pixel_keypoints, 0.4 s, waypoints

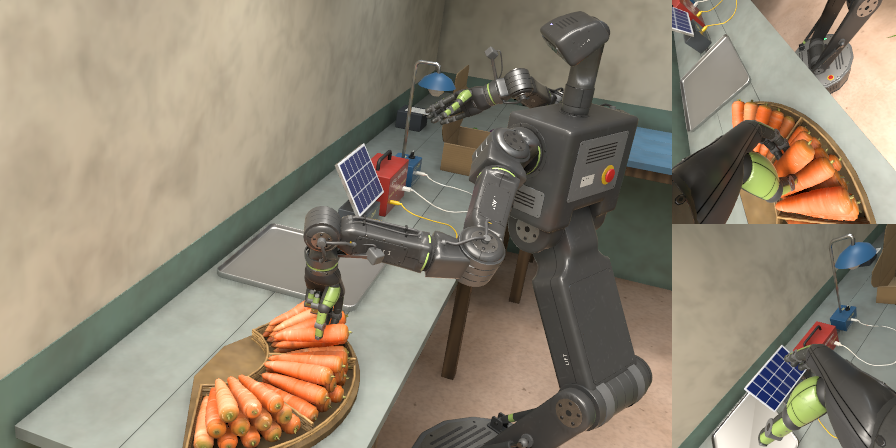R 273 -298 2025, -86 50 -11, -23 -19 95, 96, tips 15 -12 123, 21 106 124, 4 106 125, -13 107 122, -28 104 102. L -25 207 1453, -21 98 1, -25 -4 -97, 26, tips 14 -26 124, 25 -67 126, 6 -66 125, -10 -42 56, -22 -42 51. Base. Camera 915, 9 -91 -41

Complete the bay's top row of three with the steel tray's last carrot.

R637301500608335500593332500 L497581506483673510487671500t502485496i499508498m500505497r500501500l500500500 B500500500
